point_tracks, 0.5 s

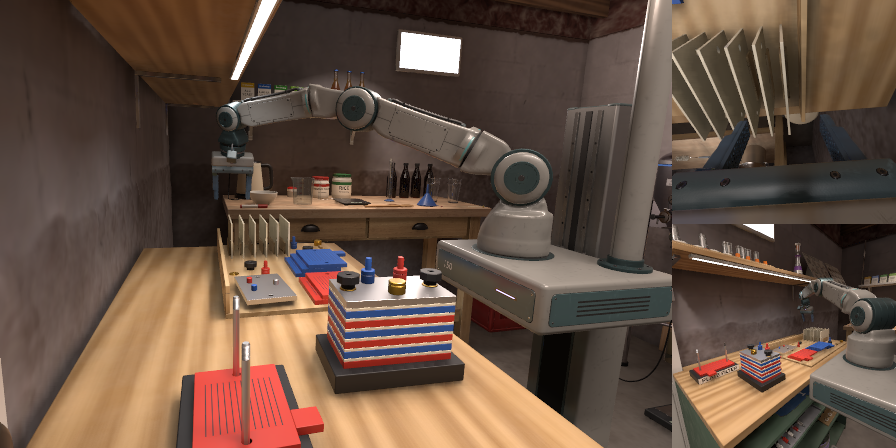R -298 -85 1222, -13 88 45, -96 1 -29, 77. Base. Camera 1180, 4 -98 -17
0: (231.7, 153.5, 1.168)
1: (248.2, 193.7, 1.236)
2: (213.5, 193.4, 1.208)
base: (0.000, 0.000, 0.000)

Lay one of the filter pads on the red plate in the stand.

0: (231.4, 158.8, 1.167)
1: (236.7, 197.3, 1.233)
2: (224.4, 197.2, 1.223)
